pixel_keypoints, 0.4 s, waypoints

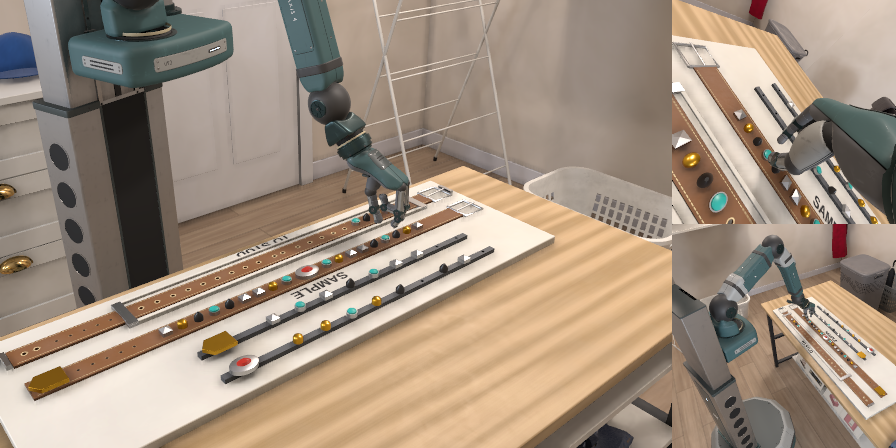R 94 -9 1284, 1 88 47, 85 24 -47, 8, tips 15 30 124, 16 62 125, 6 44 71. Base. Camera 1382, 0 -88 -47

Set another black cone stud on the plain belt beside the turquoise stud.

R591429444579518448596526445t500499500i499503501m500500503
